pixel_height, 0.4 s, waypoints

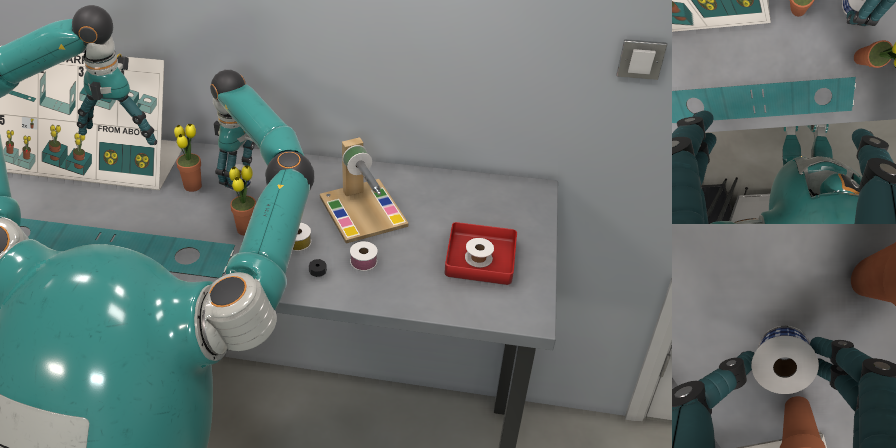R -250 1209 1542, 0 100 0, -41 0 -91, 50, tips 0 -34 145, 12 32 147, -12 33 146. L -457 983 1397, 0 100 0, 95 0 -32, 126, tips 0 75 145, 12 -74 147, -12 -74 147. Base. Camera 1272, -1 66 75, 100 2 0

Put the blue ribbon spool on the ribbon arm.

R271166085500500500485t500516496i500489497m500487498 L117131289 B500500500
